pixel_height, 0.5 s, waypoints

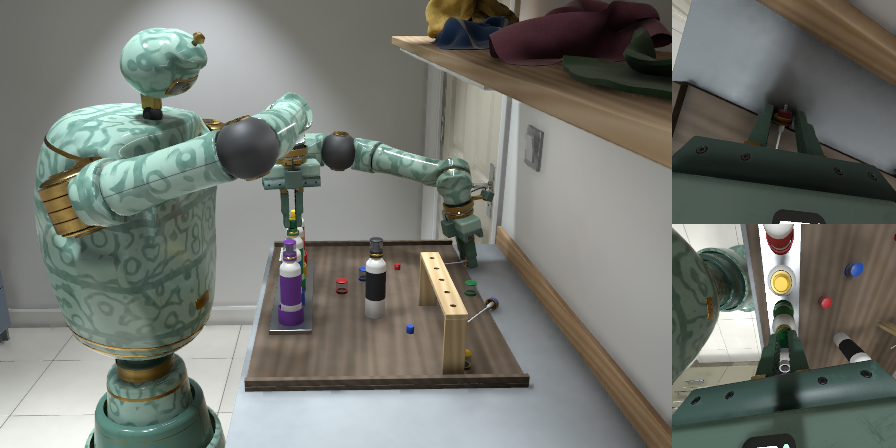R -89 395 1183, 1 100 -1, 98 -1 21, 13. L 311 552 1356, 24 97 7, 26 0 -97, 31. Base. Camera 570, 0 32 95, 100 0 0

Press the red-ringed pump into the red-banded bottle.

R292220174501500501515 L468259018501501500469 B500500500
